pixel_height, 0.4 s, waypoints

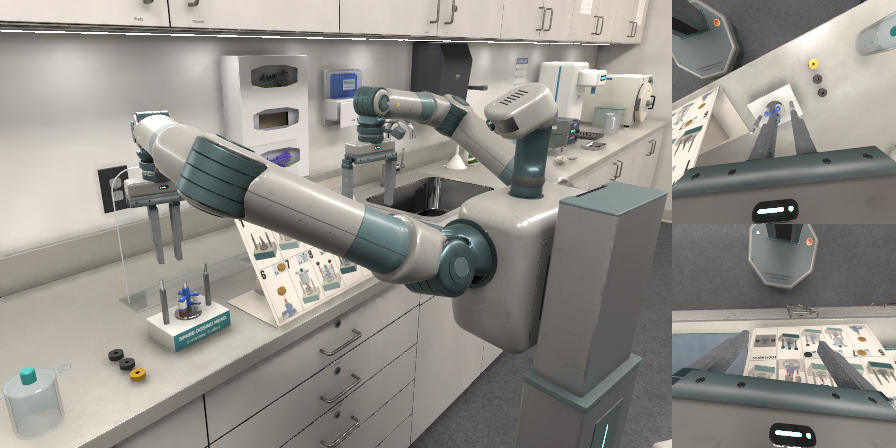R 86 380 1208, 0 100 0, -78 0 -62, 128. L -347 408 947, 1 100 -1, -85 0 -53, 25. Base. Camera 615, 0 34 94, 100 0 0

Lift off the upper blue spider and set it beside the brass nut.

R368204235500500500500 L180259178502510500500
